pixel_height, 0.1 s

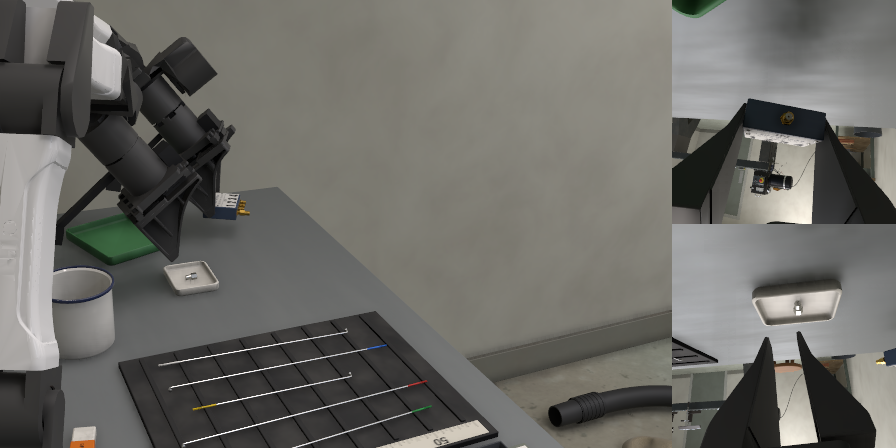R -198 485 1005, 56 80 23, -46 7 89, 21. L -169 495 1198, 64 77 2, -2 -1 100, 54. Camera 536, 2 40 92, 100 -5 0

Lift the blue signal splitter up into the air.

R166249052 L212186070504524495490
